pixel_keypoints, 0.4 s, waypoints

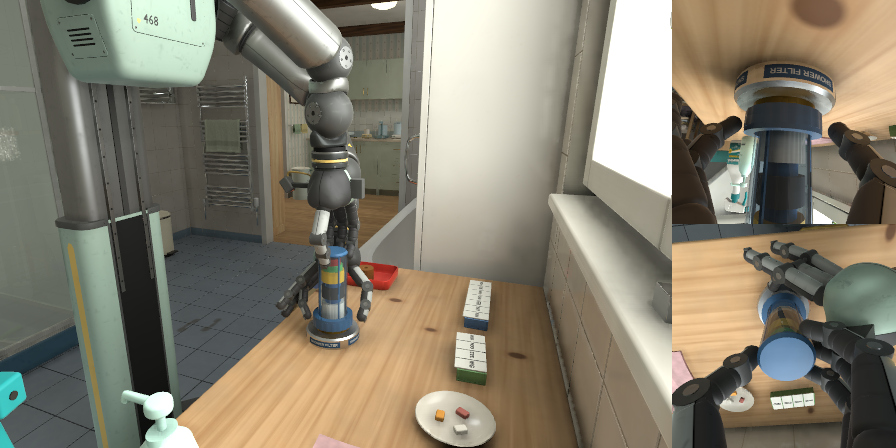R -7 51 698, 2 97 26, 37 -25 89, 45, tips 0 -29 143, 23 22 145, 0 33 146, -23 23 145. L -5 158 733, -6 87 -50, 100 2 -9, 81, tips 0 51 145, 23 -92 138, 0 -47 147, -23 -92 138. Base. Camera 385, 0 -97 -25

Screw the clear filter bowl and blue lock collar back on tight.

R492449506489558515499544496t500536484i500485496m500474493r500484495 L466547472516617545471645442t500500500i500490493m500498500r500490492 B500500500
